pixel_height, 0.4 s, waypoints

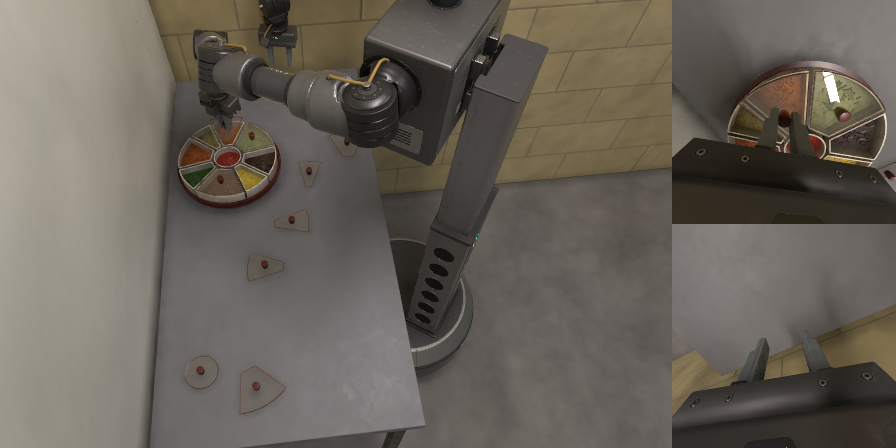R -180 1131 1347, 0 100 0, -99 0 12, 44. L -335 1166 1107, -1 100 0, 86 1 -51, 16. Base. Camera 1257, 0 84 54, 100 0 0

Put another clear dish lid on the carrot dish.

R280060126 L226127079500501500484 B500500500
